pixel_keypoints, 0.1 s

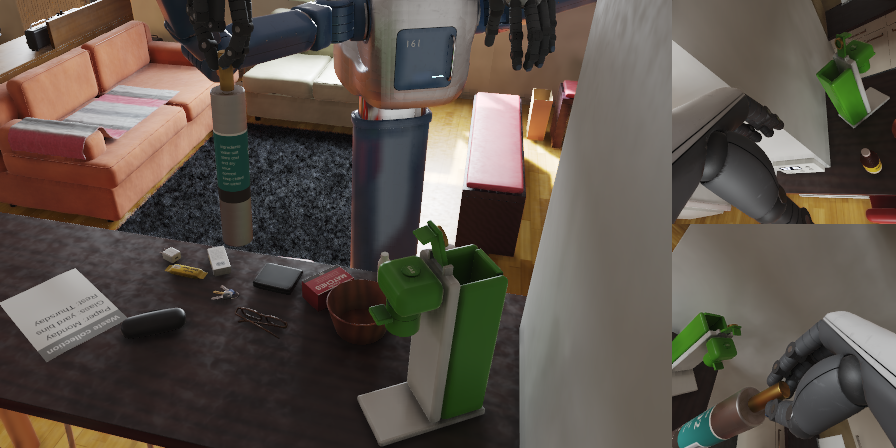R -184 -278 979, 8 96 25, 85 6 -52, 12, tips 21 42 177, 36 77 178, 9 73 177, -14 61 79, -31 59 72. L 373 -385 1299, 0 83 56, -19 -55 82, 136, tips 21 16 175, 30 -149 177, 6 -149 178, -18 -150 173, -40 -147 146. Camera 1033, 0 -83 -55

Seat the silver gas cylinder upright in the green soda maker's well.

R409126489413230485422228492t503534488i495482492m499489494r500500499l501500500 L676155501652224500682256500
